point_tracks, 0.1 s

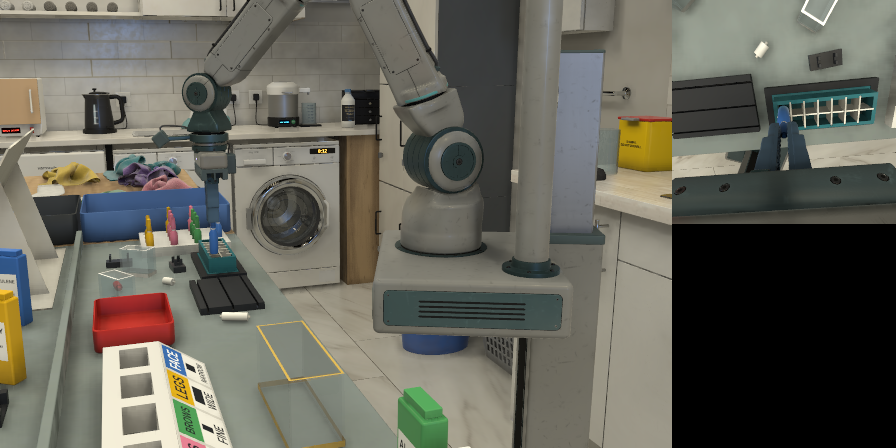R -229 -17 1313, 1 98 22, -30 -20 93, 8. Base. Camera 381, -1 -98 -21
0: (208.7, 149.4, 1.287)
1: (212.7, 215.5, 1.300)
2: (210.8, 212.6, 1.326)
base: (0.000, 0.000, 0.000)

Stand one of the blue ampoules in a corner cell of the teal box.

0: (208.7, 150.4, 1.287)
1: (212.5, 216.3, 1.301)
2: (210.6, 213.6, 1.325)
